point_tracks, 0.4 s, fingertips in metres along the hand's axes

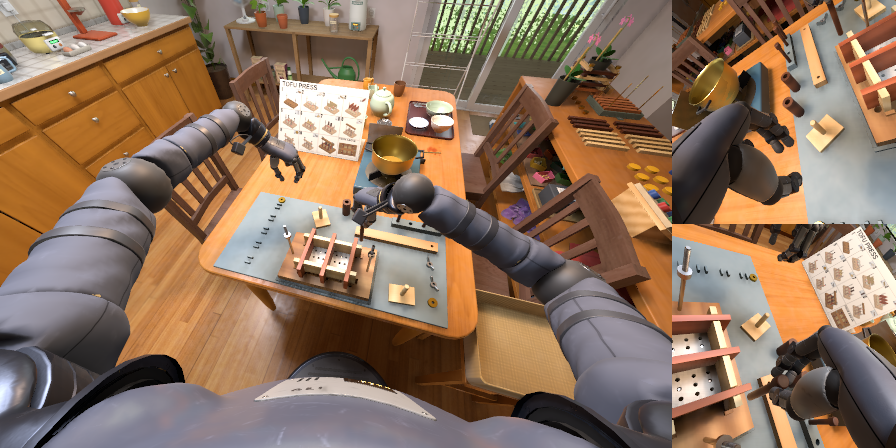R 75 -8 614, 0 59 81, -50 -70 51, 9, tips 15 35 124, 24 59 126, 6 59 125, -10 42 56, -22 42 51. L -153 -151 731, -1 60 80, -100 0 -1, 30, tips 15 -24 124, 24 -69 126, 7 -69 125, -10 -40 66, -22 -39 59. Base. Camera 700, 0 -59 -81
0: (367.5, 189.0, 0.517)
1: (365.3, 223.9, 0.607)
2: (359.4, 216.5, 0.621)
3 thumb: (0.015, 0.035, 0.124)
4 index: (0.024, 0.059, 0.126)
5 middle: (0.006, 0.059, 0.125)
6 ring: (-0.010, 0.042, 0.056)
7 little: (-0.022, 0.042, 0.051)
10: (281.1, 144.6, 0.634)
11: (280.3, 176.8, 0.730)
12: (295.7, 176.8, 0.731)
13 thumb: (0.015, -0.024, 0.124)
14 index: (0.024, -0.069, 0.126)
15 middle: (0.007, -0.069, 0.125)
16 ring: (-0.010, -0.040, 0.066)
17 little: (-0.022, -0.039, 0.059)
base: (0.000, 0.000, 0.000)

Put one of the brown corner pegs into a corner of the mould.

0: (370.5, 193.5, 0.525)
1: (365.0, 225.8, 0.618)
2: (361.0, 220.6, 0.628)
3 thumb: (0.017, 0.053, 0.117)
4 index: (0.022, 0.050, 0.122)
5 middle: (0.006, 0.050, 0.121)
6 ring: (-0.010, 0.043, 0.056)
7 little: (-0.021, 0.042, 0.051)
10: (281.1, 144.6, 0.634)
11: (280.3, 176.9, 0.730)
12: (295.7, 176.9, 0.731)
14 index: (0.024, -0.070, 0.126)
17 little: (-0.021, -0.039, 0.059)
